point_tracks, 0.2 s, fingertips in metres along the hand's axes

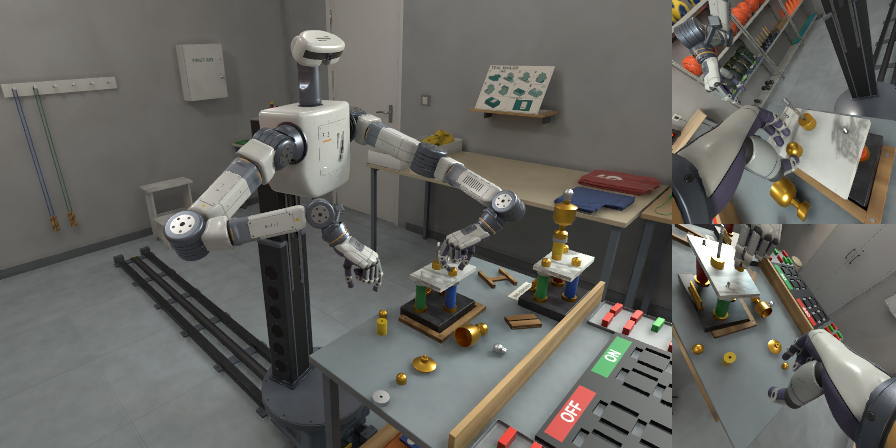R 71 156 1111, 3 92 39, 96 8 -28, 32, tips 15 14 125, 15 79 126, 7 44 74, -10 40 66, -21 39 59. L 336 120 1232, -10 92 38, 99 7 8, 29, tips 19 -25 124, 23 -74 125, 5 -63 123, -10 -41 58, -22 -40 53. Base. Camera 775, -3 -92 -38
0: (362.1, 241.5, 1.064)
1: (352.7, 282.5, 1.118)
2: (372.3, 285.0, 1.104)
3 thumb: (0.015, 0.014, 0.125)
4 index: (0.015, 0.079, 0.126)
5 middle: (0.007, 0.044, 0.074)
6 ring: (-0.010, 0.040, 0.066)
7 little: (-0.021, 0.039, 0.059)
10: (461.7, 226.4, 1.187)
11: (461.1, 265.6, 1.235)
12: (444.6, 264.5, 1.230)
13 thumb: (0.019, -0.025, 0.124)
14 index: (0.023, -0.074, 0.125)
15 middle: (0.005, -0.063, 0.123)
16 ring: (-0.010, -0.041, 0.058)
17 little: (-0.022, -0.040, 0.053)
base: (0.000, 0.000, 0.000)

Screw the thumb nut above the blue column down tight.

0: (362.1, 241.0, 1.065)
1: (352.6, 282.0, 1.119)
2: (372.3, 284.5, 1.105)
3 thumb: (0.015, 0.015, 0.125)
4 index: (0.015, 0.080, 0.126)
6 ring: (-0.010, 0.040, 0.065)
10: (459.2, 215.3, 1.177)
11: (460.9, 255.0, 1.226)
12: (440.7, 254.4, 1.218)
13 thumb: (0.015, -0.020, 0.124)
14 index: (0.024, -0.072, 0.125)
15 middle: (0.007, -0.075, 0.125)
16 ring: (-0.010, -0.040, 0.064)
17 little: (-0.021, -0.040, 0.057)
